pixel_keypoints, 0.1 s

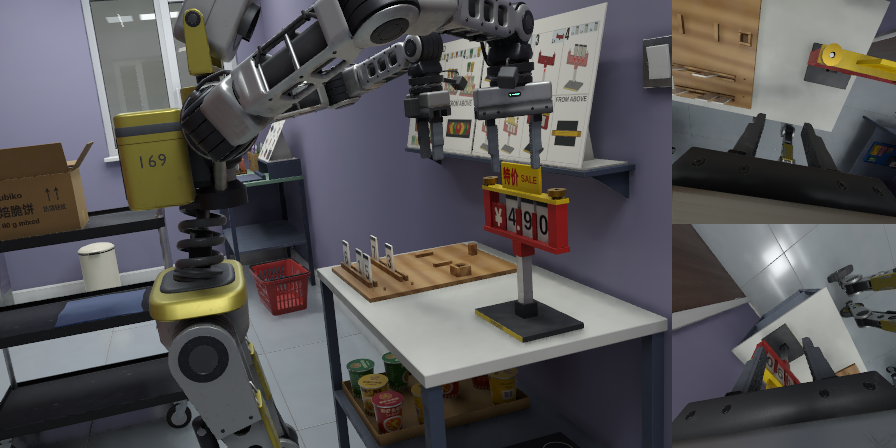R 283 -97 962, 11 97 20, -99 9 11, 50. L 194 -144 1233, 11 97 20, 27 17 -95, 50. Base. Camera 465, -11 -97 -20

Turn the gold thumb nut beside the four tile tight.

R671291496697404496652411495 L590303499601395500587392500 B500500500
